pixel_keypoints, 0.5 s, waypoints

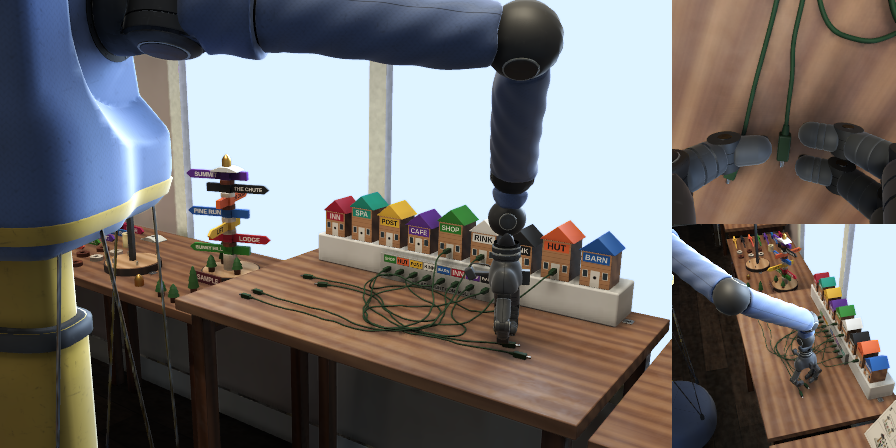R 363 243 1581, 3 97 23, 29 -23 93, 20, tips 0 -22 159, 15 21 160, -15 21 160. Base. Camera 649, 0 -97 -25

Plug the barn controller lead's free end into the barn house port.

R667600502665685501667672504t500500500i500500500m500500500 B500500500
